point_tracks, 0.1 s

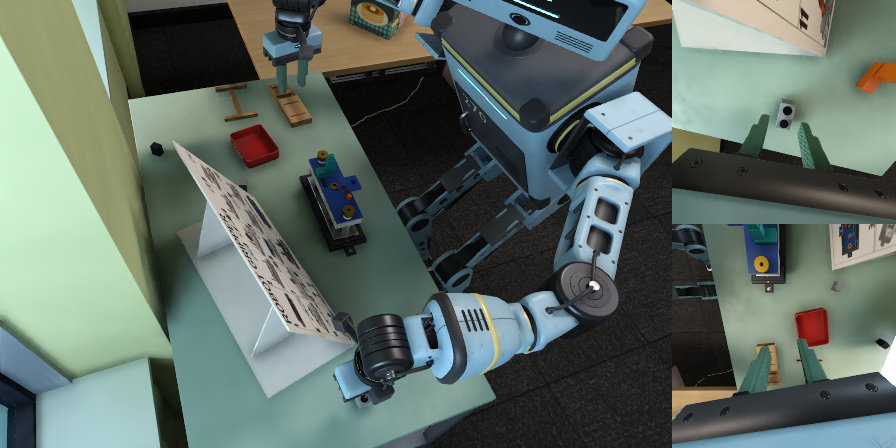R -96 -308 1010, -9 58 81, -83 40 -38, 37. L 48 289 808, -9 58 81, 91 -28 30, 40. Base. Camera 874, 9 -58 -81
0: (291.9, 32.1, 0.913)
1: (302.2, 78.5, 1.021)
2: (279.7, 86.0, 0.999)
10: (373.2, 365.7, 0.710)
11: (377.6, 381.4, 0.817)
12: (346.8, 394.8, 0.799)
base: (0.000, 0.000, 0.000)

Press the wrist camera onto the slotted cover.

0: (291.7, 32.3, 0.913)
1: (302.1, 78.7, 1.021)
2: (279.6, 86.2, 1.000)
10: (372.8, 366.0, 0.714)
11: (377.2, 381.7, 0.820)
12: (346.5, 395.0, 0.802)
